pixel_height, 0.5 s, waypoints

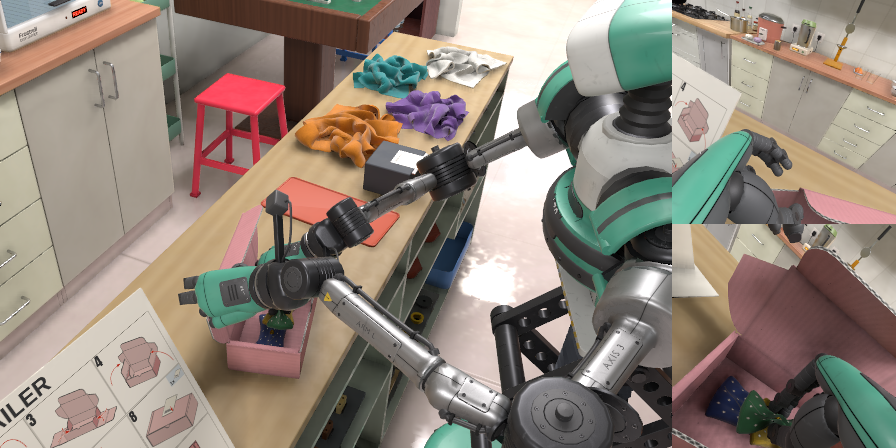R -65 817 860, -8 100 1, -99 -8 13, 8, tips 14 25 125, 24 47 125, 7 49 126, -10 43 56, -22 42 51. L -139 670 746, -19 65 73, 95 -8 31, 40, tips 15 -19 124, 24 -74 125, 6 -74 125, -10 -40 66, -21 -39 60. Base. Camera 873, 3 59 80, 100 -5 0

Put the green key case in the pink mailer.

R272309044500500500492t503519495i498493497m499492495r500500500l501499500 L217283203t500500500r500500500l500499500 B500500500
